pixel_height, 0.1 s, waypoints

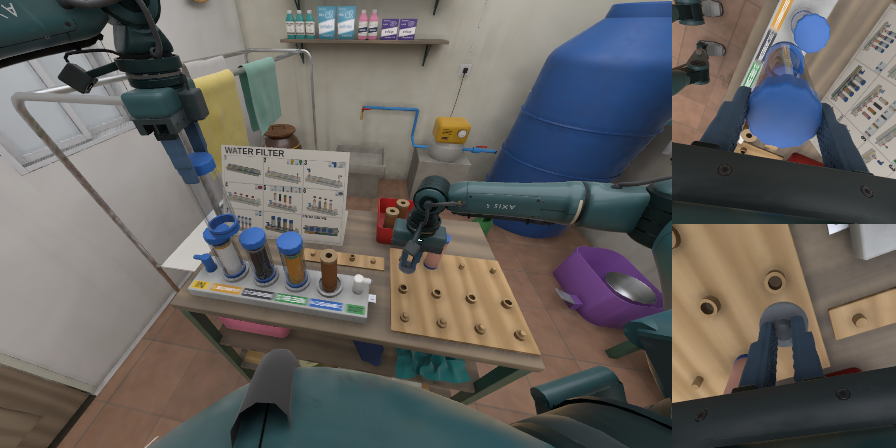R 187 460 363, -1 100 -1, -96 0 28, 14. L -237 183 351, 0 100 0, -11 0 99, 57. Base. Head -13 42. Camera 561, 0 67 74, 100 0 0

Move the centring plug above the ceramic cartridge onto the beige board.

R409262098501500501486 L196165378500501500490 B500499500 E499500
